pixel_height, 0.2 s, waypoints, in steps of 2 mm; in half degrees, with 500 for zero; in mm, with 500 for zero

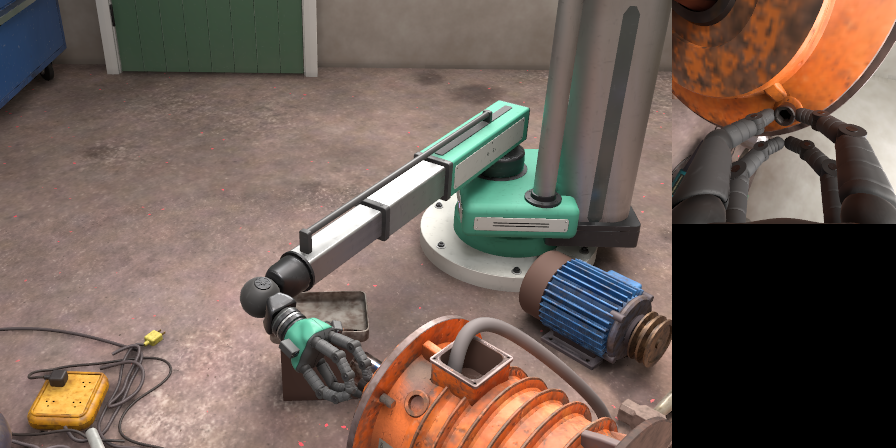R 23 897 985, 67 23 -71, 34 -94 1, 20, tips 18 -17 146, 18 19 145, -18 7 144, -18 -8 144. Camera 1184, 0 51 86, 100 1 0

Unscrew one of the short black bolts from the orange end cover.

R354386143499500501482t500523488i500468484m500473483r500527483
